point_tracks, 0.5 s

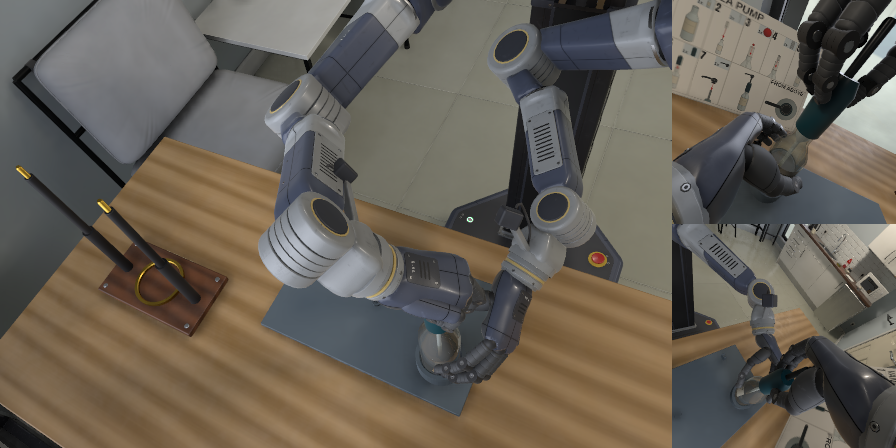R 122 96 653, 18 51 84, 98 -10 -15, 28, tips 16 25 124, 23 67 125, 6 68 125, -10 43 56, -22 42 51. L 146 164 754, -75 40 52, -7 -83 55, 66, tips 15 -7 124, 21 -87 126, 4 -88 125, -12 -88 122, -28 -90 109. Base. Camera 842, -19 -53 -83
0: (432.7, 256.8, 0.552)
1: (415.5, 303.7, 0.656)
2: (455.4, 300.6, 0.649)
3: (0.016, 0.025, 0.124)
4: (0.023, 0.067, 0.125)
5: (0.006, 0.068, 0.125)
6: (-0.010, 0.043, 0.056)
7: (-0.022, 0.042, 0.051)
10: (518.9, 312.5, 0.691)
11: (434.0, 311.5, 0.777)
12: (444.8, 369.9, 0.730)
13: (0.015, -0.007, 0.124)
14: (0.021, -0.087, 0.126)
15: (0.004, -0.088, 0.125)
16: (-0.012, -0.088, 0.122)
17: (-0.028, -0.090, 0.109)
base: (0.000, 0.000, 0.000)

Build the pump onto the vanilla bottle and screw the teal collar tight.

0: (432.1, 257.7, 0.553)
1: (421.2, 303.3, 0.657)
2: (449.0, 302.2, 0.651)
3: (0.017, 0.039, 0.121)
4: (0.022, 0.060, 0.123)
5: (0.006, 0.062, 0.124)
6: (-0.011, 0.043, 0.056)
7: (-0.021, 0.041, 0.051)
10: (518.6, 312.8, 0.691)
11: (434.6, 316.1, 0.773)
12: (443.7, 365.3, 0.734)
13: (0.015, -0.012, 0.124)
14: (0.021, -0.079, 0.125)
15: (0.004, -0.080, 0.125)
16: (-0.012, -0.077, 0.122)
17: (-0.028, -0.079, 0.109)
